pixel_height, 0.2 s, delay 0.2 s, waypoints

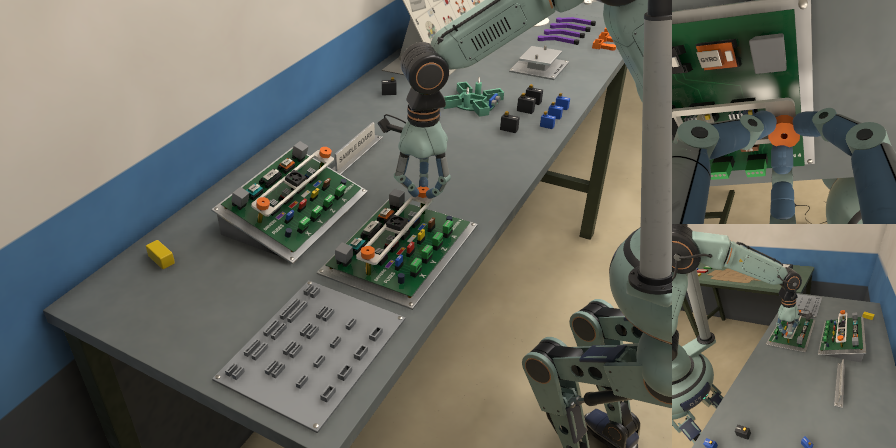R 128 751 1144, 0 100 -1, 93 0 36, 17, tips 0 -16 145, 13 9 145, -17 8 145. Base. Camera 820, -3 59 81, 100 6 0

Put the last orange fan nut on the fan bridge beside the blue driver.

R420187070500498500502t500498500i502501500m498501500 B500500500
